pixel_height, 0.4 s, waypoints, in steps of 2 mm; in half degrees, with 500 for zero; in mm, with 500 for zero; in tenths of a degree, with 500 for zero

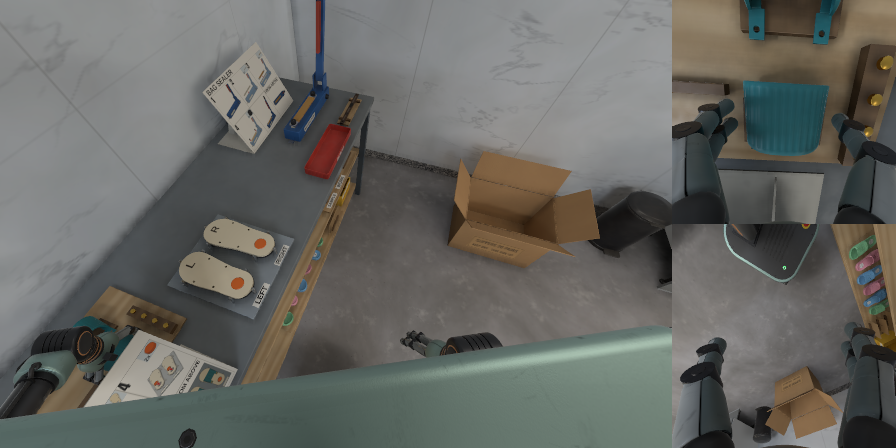R 222 722 74, -1 100 6, -63 -5 77, 126, tips 0 -75 146, 12 74 147, -12 74 147. L -586 828 107, -18 98 6, 34 0 94, 108, tips 0 63 145, 12 -62 147, -12 -61 147. Base. Camera 1679, 0 84 54, 100 0 0

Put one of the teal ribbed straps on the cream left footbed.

R430363478500499500500i500500500m500500500 L123354420501501499501t500500500i500500500m500500500 B500500500
